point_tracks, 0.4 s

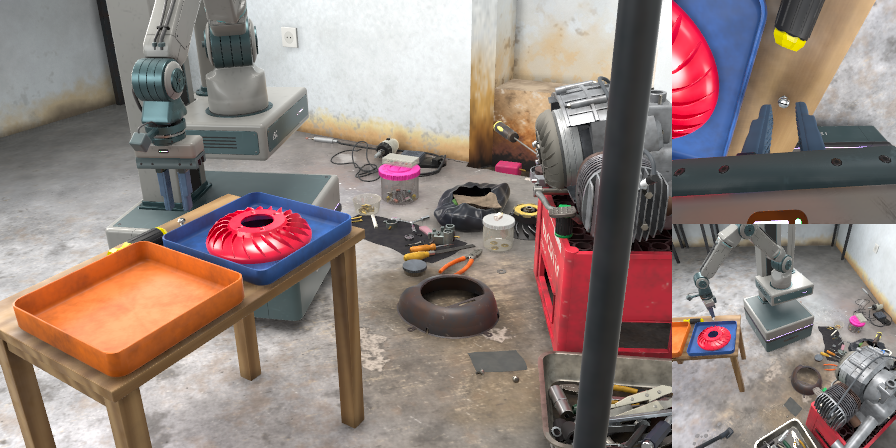R -284 -38 1284, 6 90 42, -98 -3 19, 23. Base. Camera 952, -6 -91 -42
0: (166.8, 138.1, 1.233)
1: (188.7, 202.0, 1.280)
2: (166.1, 201.5, 1.288)
base: (0.000, 0.000, 0.000)

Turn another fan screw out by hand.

0: (165.8, 133.0, 1.229)
1: (187.8, 197.2, 1.276)
2: (165.1, 196.7, 1.284)
